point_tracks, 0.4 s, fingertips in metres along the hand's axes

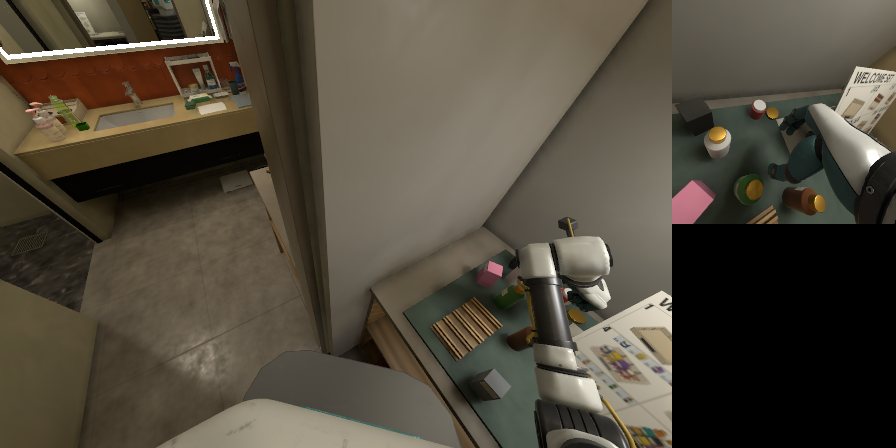R 586 179 591, 2 54 84, 96 23 -17, 57, tips 15 11 124, 23 83 126, 6 83 126, -10 40 66, -21 40 59. Base. Camera 719, 0 -66 -75
0: (601.9, 275.6, 0.489)
1: (540.9, 287.0, 0.597)
2: (573.9, 295.3, 0.584)
3 thumb: (0.015, 0.011, 0.124)
4 index: (0.023, 0.083, 0.126)
5 middle: (0.006, 0.083, 0.126)
6 ring: (-0.010, 0.040, 0.066)
7 little: (-0.021, 0.040, 0.059)
base: (0.000, 0.000, 0.000)

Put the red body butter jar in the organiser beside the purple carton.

0: (609.3, 264.1, 0.547)
1: (555.4, 283.6, 0.643)
2: (584.6, 286.4, 0.637)
4 index: (0.024, 0.083, 0.125)
6 ring: (-0.010, 0.040, 0.065)
